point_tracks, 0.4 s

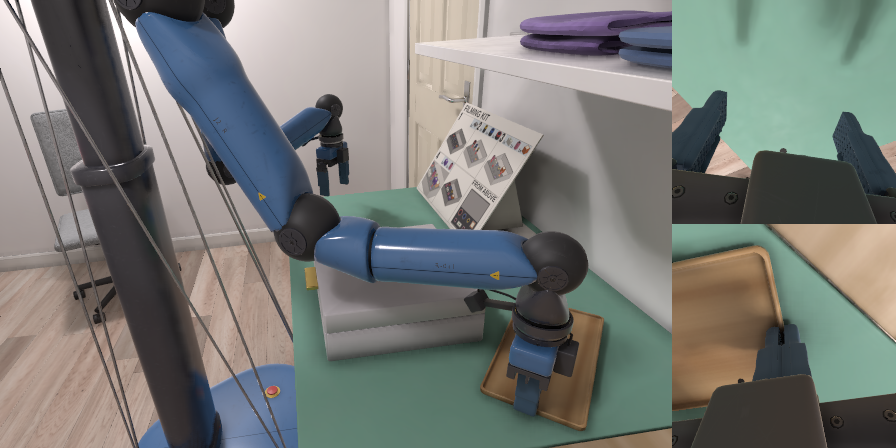R 267 248 606, 5 91 42, -55 38 -74, 3. L -4 -112 1272, 7 90 42, -54 39 -74, 94. Base. Camera 517, -6 -90 -43
0: (538.0, 331.8, 0.556)
1: (527.5, 394.8, 0.615)
2: (523.8, 406.1, 0.598)
10: (330.8, 144.6, 1.221)
11: (322.8, 191.2, 1.230)
12: (344.0, 178.6, 1.314)
base: (0.000, 0.000, 0.000)

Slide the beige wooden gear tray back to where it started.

0: (568.5, 321.1, 0.573)
1: (553.4, 383.0, 0.633)
2: (554.6, 393.3, 0.616)
10: (331.1, 144.7, 1.221)
11: (323.0, 191.2, 1.230)
12: (344.2, 178.7, 1.314)
